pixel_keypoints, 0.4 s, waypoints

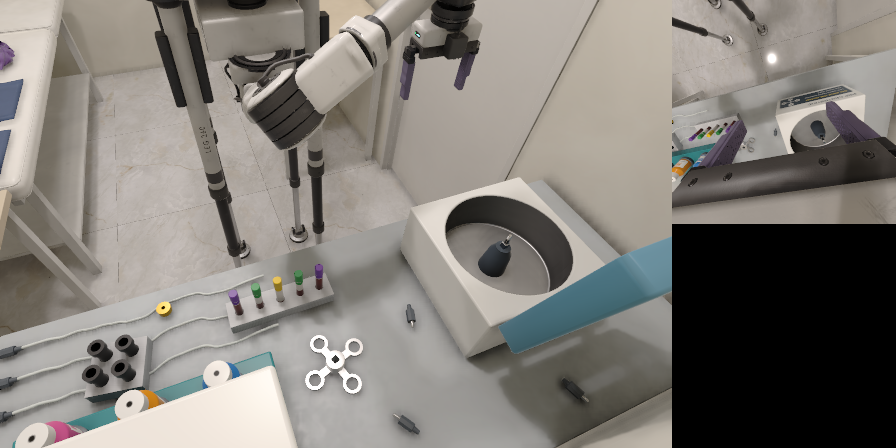R 188 -267 732, -3 64 77, 94 -24 23, 110. Base. Camera 775, 3 -64 -77

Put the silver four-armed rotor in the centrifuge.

R589257352551355396597361348 B500500500
